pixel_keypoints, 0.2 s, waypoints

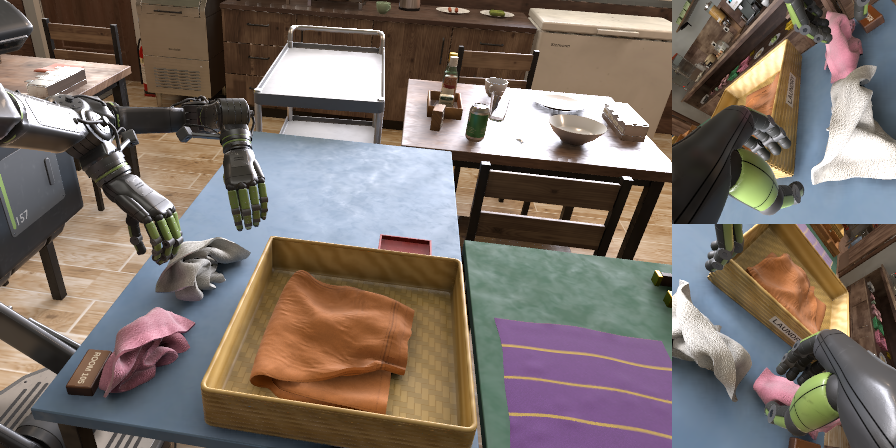R -318 45 937, -9 92 39, 97 16 -16, 34, tips 15 23 124, 21 72 125, 4 73 125, -12 73 122, -27 75 109. L -193 -10 1090, 7 93 37, -23 -34 91, 41, tips 14 -19 124, 21 -75 125, 4 -75 125, -12 -76 122, -28 -77 109. Base. Camera 667, 5 -85 -52

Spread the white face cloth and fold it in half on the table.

R319444514308534513332545508t500500500i500499500m500499500r500500500l500500500 L396410503404487504406503498t500500500i500500500m500500500r500500500l500501500
